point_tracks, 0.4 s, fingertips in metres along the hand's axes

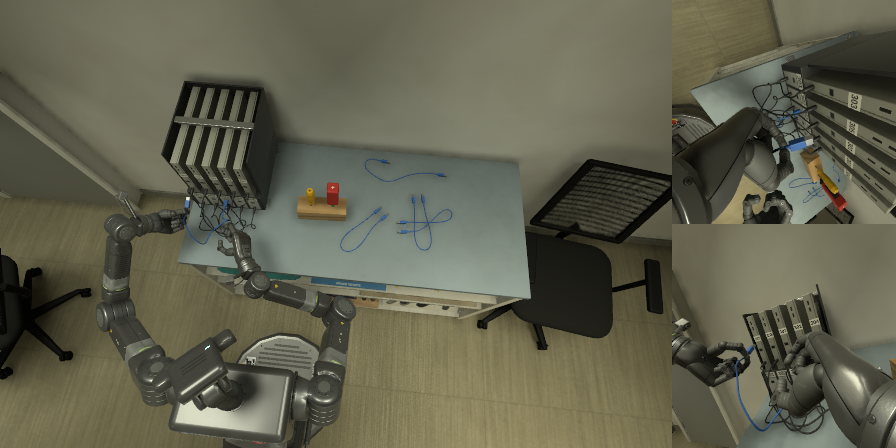R -393 38 1218, -83 -30 47, 27 -95 -12, 12, tips 17 28 106, 18 66 107, 6 44 75, -10 40 66, -21 39 60. L -495 -45 1230, 91 -29 30, 27 -12 -95, 0, tips 18 -37 106, 19 -52 108, 7 -45 63, -10 -42 56, -22 -42 51. Base. Camera 1354, 1 -36 -93
0: (244.1, 246.0, 1.162)
1: (217.8, 238.8, 1.220)
2: (220.0, 229.8, 1.216)
3 thumb: (0.017, 0.028, 0.106)
4 index: (0.018, 0.066, 0.107)
5 middle: (0.006, 0.044, 0.075)
6 ring: (-0.010, 0.040, 0.066)
7 little: (-0.021, 0.039, 0.060)
10: (152.7, 219.8, 1.194)
11: (189.6, 209.3, 1.220)
12: (190.3, 210.2, 1.239)
13 thumb: (0.018, -0.037, 0.106)
14 index: (0.019, -0.052, 0.108)
15 middle: (0.007, -0.045, 0.063)
16 ring: (-0.010, -0.042, 0.056)
17 little: (-0.022, -0.042, 0.051)
base: (0.000, 0.000, 0.000)

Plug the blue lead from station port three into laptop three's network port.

0: (239.1, 248.9, 1.162)
1: (215.2, 241.0, 1.228)
2: (217.0, 232.1, 1.222)
4 index: (0.018, 0.066, 0.108)
7 little: (-0.021, 0.039, 0.059)
10: (149.0, 208.7, 1.230)
11: (185.8, 201.0, 1.261)
12: (186.4, 202.7, 1.279)
13 thumb: (0.019, -0.048, 0.100)
14 index: (0.021, -0.040, 0.100)
15 middle: (0.007, -0.045, 0.062)
16 ring: (-0.010, -0.043, 0.056)
17 little: (-0.021, -0.041, 0.052)
